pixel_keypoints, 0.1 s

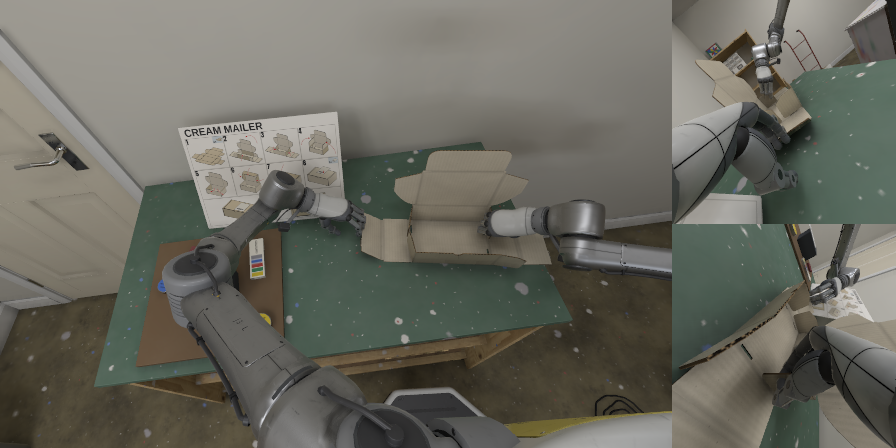R 421 12 895, 7 2 100, -100 0 7, 0, tips 18 41 122, 20 54 124, 7 49 67, -11 46 60. L 32 21 914, 35 52 78, -93 12 34, 43, tips 14 -21 134, 25 -81 135, 6 -79 135, -11 -81 131. Base. Camera 823, -6 -54 -84

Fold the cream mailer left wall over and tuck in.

R670504503654506503647506503t502527487i506476481m500500501r500500500 L494480500497517502521513501t500500500i500500500m500496501r500497501 B500500500
